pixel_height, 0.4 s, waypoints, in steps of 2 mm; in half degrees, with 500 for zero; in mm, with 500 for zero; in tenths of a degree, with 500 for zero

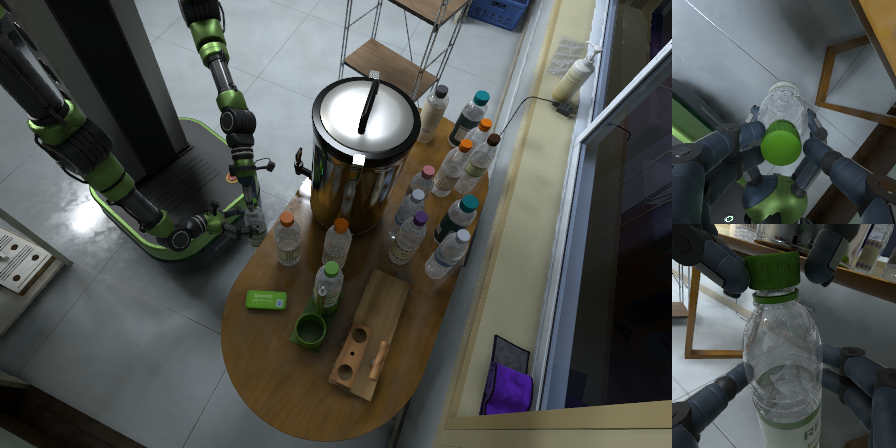R -165 1084 576, 98 15 12, 17 -36 -92, 50, tips 0 -34 145, 12 34 147, -12 34 147. L -166 1009 603, 8 94 -34, 17 -35 -92, 30, tips 0 25 145, 12 -24 146, -12 -22 146. Base. Camera 1435, 8 88 47, 100 -9 0

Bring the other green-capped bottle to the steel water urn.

R252221175500500500485t500515497i500487498m500487498 L250201213505546482508t500504500i500496501m500496500 B500500500
